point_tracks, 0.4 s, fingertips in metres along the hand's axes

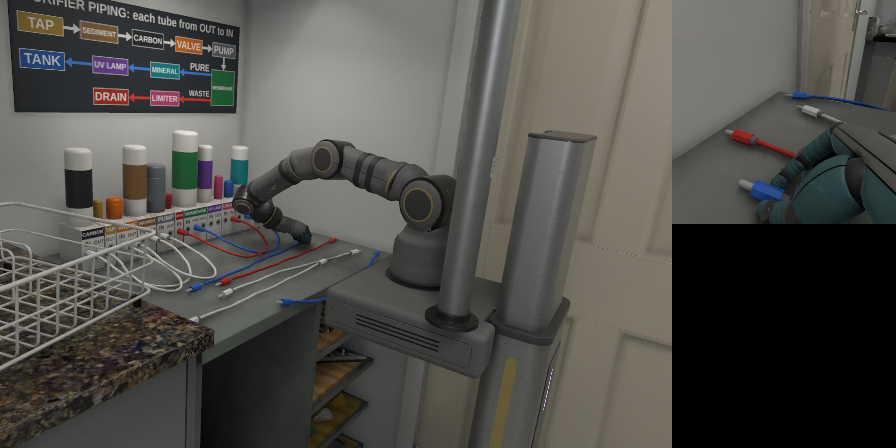R -92 47 1493, 22 54 81, 91 18 -37, 5, tips 13 27 104, 13 52 106, 6 36 62. Base. Camera 447, 9 -96 -26
0: (290.2, 216.3, 1.396)
1: (298.7, 238.7, 1.498)
2: (306.4, 240.4, 1.489)
3 thumb: (0.013, 0.027, 0.104)
4 index: (0.013, 0.052, 0.106)
5 middle: (0.006, 0.036, 0.062)
base: (0.000, 0.000, 0.000)

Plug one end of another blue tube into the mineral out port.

0: (292.1, 206.1, 1.391)
1: (298.2, 229.2, 1.494)
2: (304.7, 230.4, 1.488)
3 thumb: (0.015, 0.052, 0.094)
4 index: (0.018, 0.025, 0.094)
5 middle: (0.006, 0.036, 0.059)
